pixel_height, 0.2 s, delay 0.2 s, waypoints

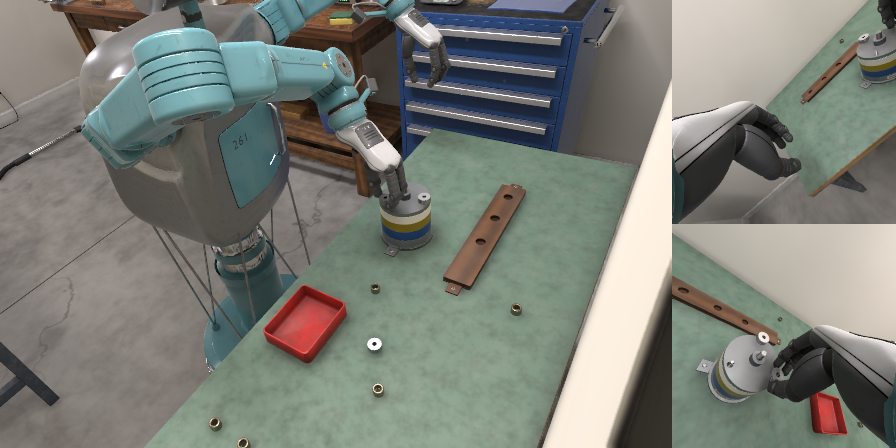R 15 497 635, 0 100 0, 57 0 -82, 19, tips 15 29 125, 24 64 126, 6 62 126. L 128 438 951, 0 100 0, -79 0 61, 27, tips 15 -26 125, 23 -68 126, 6 -68 126. Base. Camera 606, -9 65 75, 99 14 0

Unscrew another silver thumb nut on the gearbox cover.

R383195108500608501494t500505500i499497500m500499500 L423078167500498500501t501501500i500499500m500500500 B500499500
